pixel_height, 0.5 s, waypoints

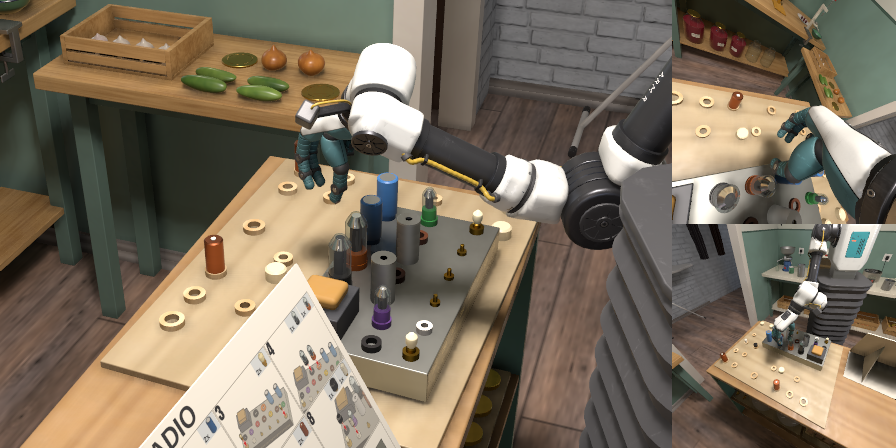R -16 710 1220, -1 100 0, -58 -1 82, 34, tips 15 23 124, 24 72 125, 6 71 125, -10 40 66, -22 39 60. Base. Camera 882, 0 53 85, 100 0 0

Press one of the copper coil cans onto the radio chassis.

R217211119500500499501t500499500i500499500m500500500r500500500l500500500 B500500500
